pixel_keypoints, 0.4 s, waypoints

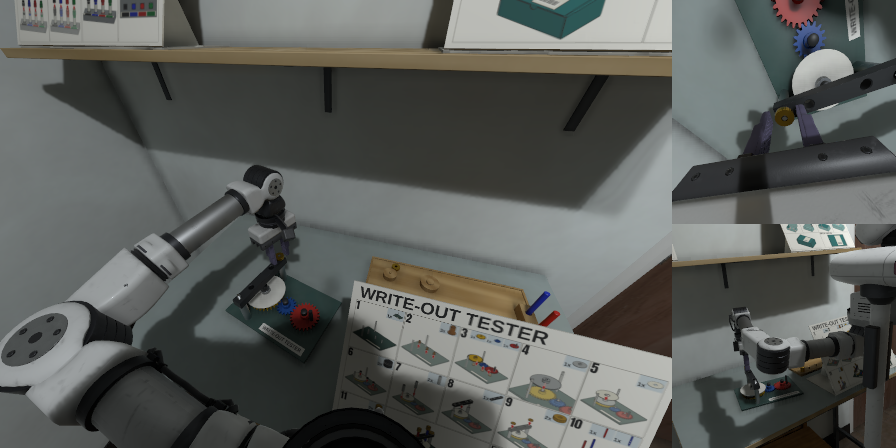R -156 86 633, 0 78 63, -62 49 -61, 34. Base. Camera 1474, 0 -78 -63

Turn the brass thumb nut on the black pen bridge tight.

R435494500442535506443555494 B500500500
